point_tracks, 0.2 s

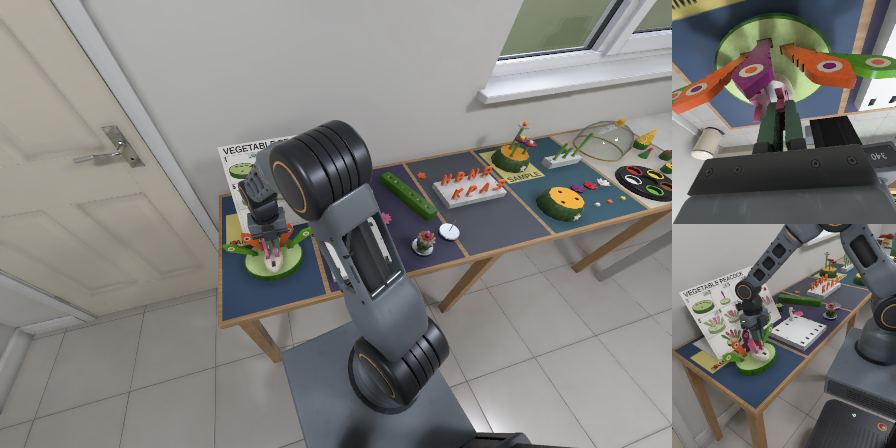R -181 50 746, 2 69 72, 96 -20 17, 7. Base. Head -24 52. Camera 1496, 0 -62 -78
0: (263.4, 210.3, 0.659)
1: (267.7, 241.4, 0.744)
2: (277.3, 239.3, 0.749)
base: (0.000, 0.000, 0.000)
head: (-0.410, 0.900)

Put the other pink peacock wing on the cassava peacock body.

0: (263.8, 211.7, 0.664)
1: (268.0, 242.4, 0.748)
2: (277.6, 240.4, 0.753)
head: (-0.408, 0.899)
